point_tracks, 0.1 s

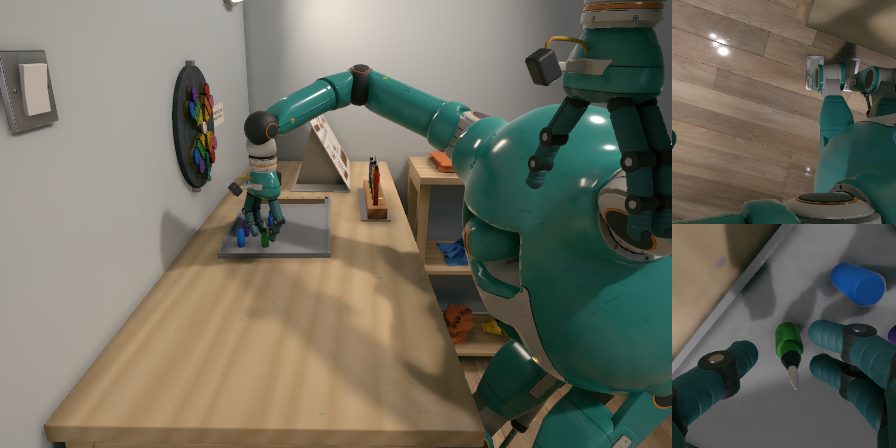R -161 17 1080, -3 92 39, -72 -29 63, 30, tips 0 -24 146, 12 22 147, -12 23 147. L 237 -28 452, 0 94 35, -25 -34 91, 126, tips 0 75 145, 12 -74 147, -12 -74 147. Base. Camera 441, 0 -94 -35
0: (262.3, 180.0, 1.033)
1: (271.0, 233.8, 1.065)
2: (257.2, 227.2, 1.096)
3: (0.000, -0.024, 0.146)
4: (0.012, 0.022, 0.147)
5: (-0.012, 0.023, 0.147)
10: (611.2, 60.2, 0.410)
11: (536.5, 174.7, 0.518)
12: (650.3, 219.5, 0.386)
13: (0.000, 0.075, 0.145)
14: (0.012, -0.074, 0.147)
15: (-0.012, -0.074, 0.147)
base: (0.000, 0.000, 0.000)

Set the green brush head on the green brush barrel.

0: (262.5, 182.4, 1.035)
1: (271.1, 236.1, 1.066)
2: (257.3, 229.4, 1.098)
4: (0.012, 0.023, 0.147)
10: (611.0, 60.3, 0.410)
11: (536.3, 174.7, 0.518)
12: (650.0, 219.5, 0.386)
